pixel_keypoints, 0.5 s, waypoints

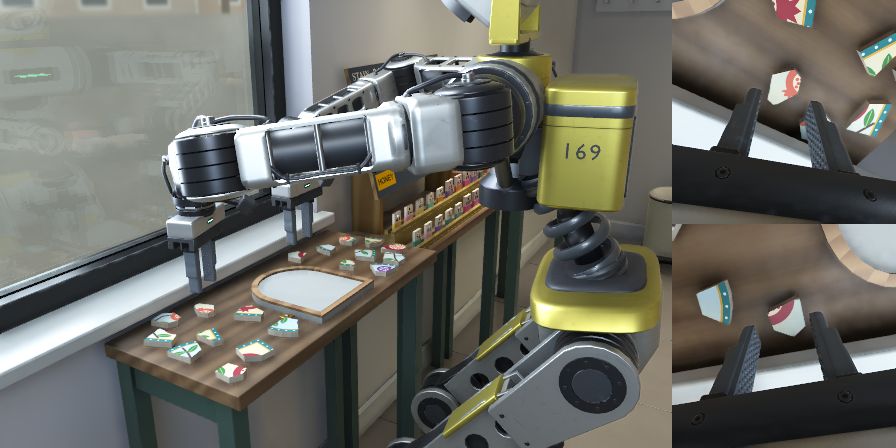R -74 22 1296, 3 95 32, -54 28 -80, 44. L -224 94 1068, 2 95 32, -29 31 -90, 39. Base. Camera 488, -3 -95 -32

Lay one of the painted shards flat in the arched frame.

R460454510471531509454545509 L360480500358592500375571500
